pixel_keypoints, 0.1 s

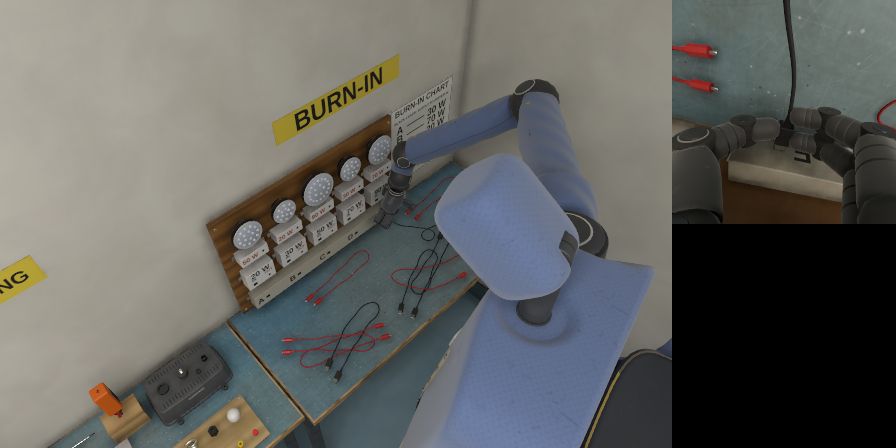R 201 -19 1858, -6 54 84, -61 65 -46, 9, tips 0 -16 159, 15 15 158, -15 16 161. Base. Camera 1424, -8 -68 -73

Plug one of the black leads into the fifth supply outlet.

R555463501551487500549493503t500513492i500494497m500485493 B500500500
